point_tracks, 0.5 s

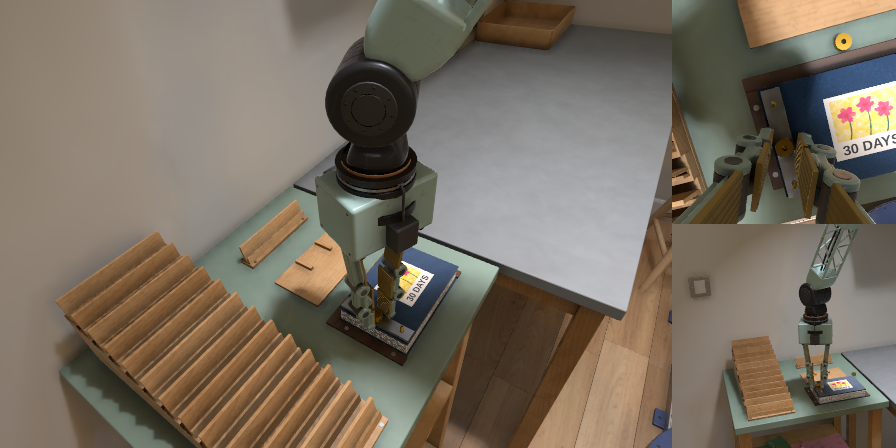R 60 124 625, 6 75 66, 85 -39 36, 25. Base. Camera 574, -7 -75 -66
0: (374.9, 249.0, 0.546)
1: (362.8, 312.7, 0.617)
2: (387.0, 298.9, 0.633)
base: (0.000, 0.000, 0.000)

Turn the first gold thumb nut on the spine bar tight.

0: (375.5, 248.9, 0.547)
1: (371.8, 310.1, 0.620)
2: (379.4, 301.3, 0.631)
